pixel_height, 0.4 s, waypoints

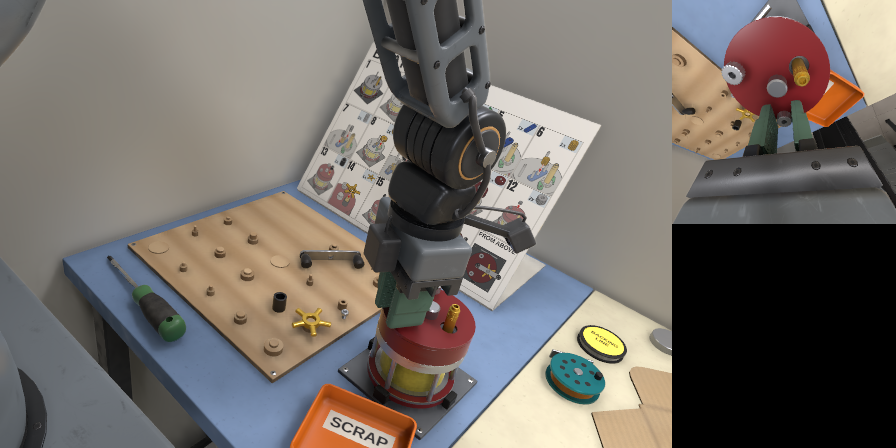R 120 344 417, 0 100 0, 31 0 -95, 21. Base. Camera 455, 8 52 85, 99 -15 0

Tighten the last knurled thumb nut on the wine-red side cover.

R399304110500489500489 B500500500
